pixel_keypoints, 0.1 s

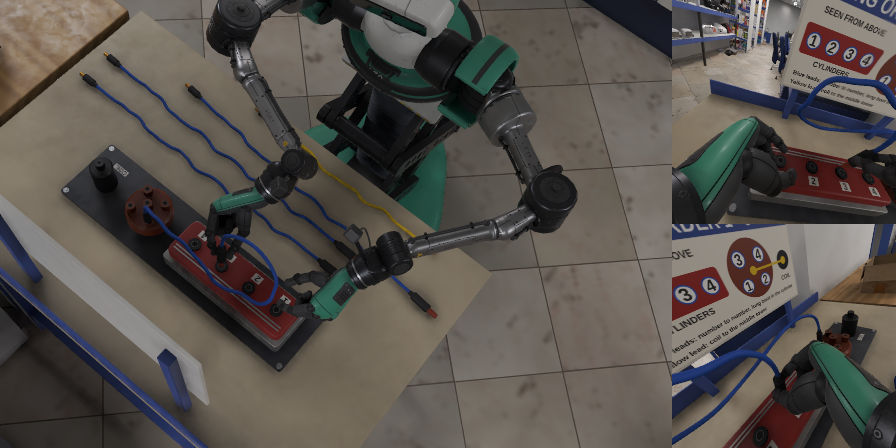R -215 50 1512, -24 93 27, -97 -25 1, 5, tips 15 33 125, 16 60 125, 6 45 63, -10 43 55, -22 42 51. L -93 130 1510, -81 -2 58, 32 -85 41, 15, tips 15 -26 124, 15 -68 125, 6 -43 74, -10 -40 66, -22 -39 60. Base. Camera 1559, 10 -40 -91

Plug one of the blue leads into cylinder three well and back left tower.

R398450498391540502381536502t503515496i502486495m500500500r500500500l500500500 L502609500454587501446616499t500500500i500500500m500500500r500500499l500500500
